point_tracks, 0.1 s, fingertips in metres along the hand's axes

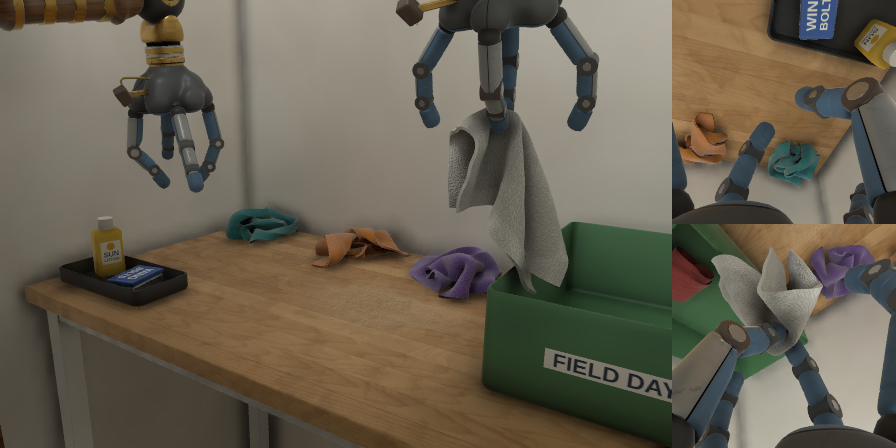R 198 -132 676, 16 84 51, 41 -53 74, 4, tips 0 -11 179, 85 0 180, -1 13 181, -84 0 180. L -261 -82 949, 5 95 31, -91 17 -37, 37, tips 0 28 179, 144 0 160, 0 -28 179, -144 0 159. Base. Camera 339, 0 -97 -25
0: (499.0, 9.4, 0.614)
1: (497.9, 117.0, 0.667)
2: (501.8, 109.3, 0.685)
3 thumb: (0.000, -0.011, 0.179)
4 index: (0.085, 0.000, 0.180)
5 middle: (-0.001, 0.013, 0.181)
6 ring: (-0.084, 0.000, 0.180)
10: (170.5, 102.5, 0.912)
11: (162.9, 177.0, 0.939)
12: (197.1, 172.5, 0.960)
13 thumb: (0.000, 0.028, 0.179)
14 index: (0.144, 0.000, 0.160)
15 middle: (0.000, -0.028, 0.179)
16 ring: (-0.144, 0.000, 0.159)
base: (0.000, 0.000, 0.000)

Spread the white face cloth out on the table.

0: (499.0, 9.3, 0.614)
1: (497.9, 116.3, 0.668)
2: (501.1, 109.9, 0.683)
3 thumb: (0.000, -0.008, 0.178)
5 middle: (0.000, 0.010, 0.179)
10: (170.7, 102.5, 0.912)
11: (163.1, 177.0, 0.939)
12: (197.2, 172.5, 0.960)
13 thumb: (0.000, 0.029, 0.179)
14 index: (0.146, 0.000, 0.157)
16 ring: (-0.146, 0.000, 0.157)
